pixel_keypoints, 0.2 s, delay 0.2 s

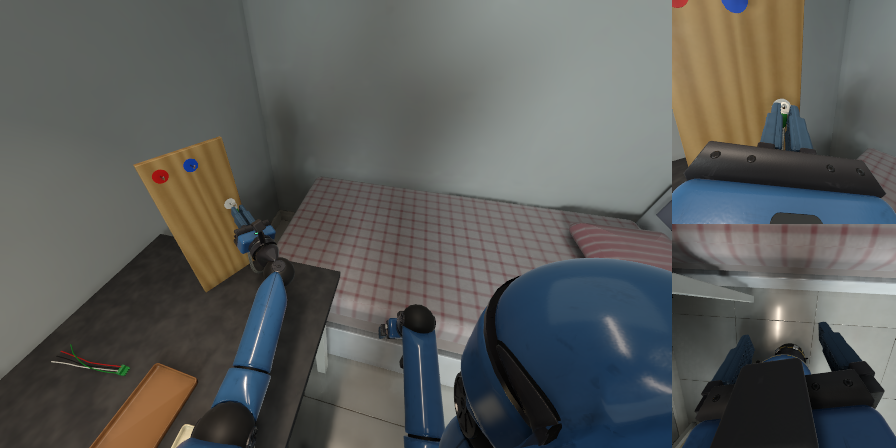R 191 339 817, -1 50 87, 100 3 -1, 94. L -273 -34 743, -60 -69 41, 75 -29 60, 11. Camera 1499, 0 -75 -66

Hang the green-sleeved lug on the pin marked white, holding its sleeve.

R570653500542661500579663500 L422529518405481507398484516
